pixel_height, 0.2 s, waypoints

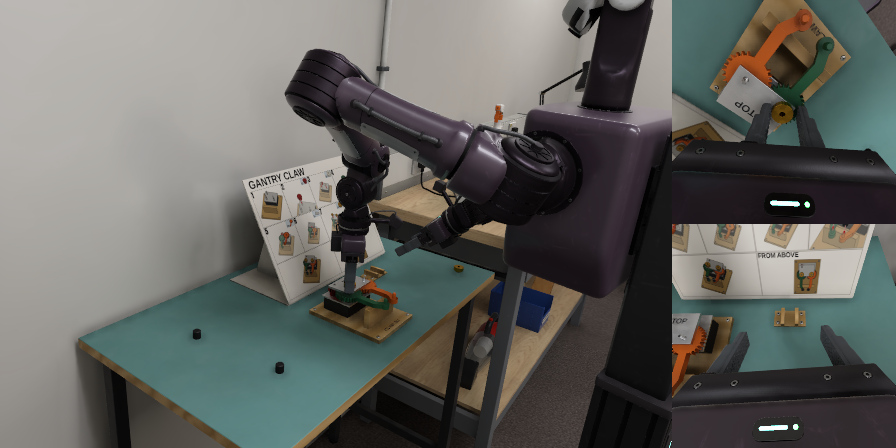R 211 488 1215, -66 64 39, 51 0 86, 90. L 61 516 1041, 0 100 0, 0 0 -100, 32. Base. Camera 604, 2 35 94, 100 -6 0

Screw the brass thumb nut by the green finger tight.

R408243115500500500500 L349282088500464500500 B500500500
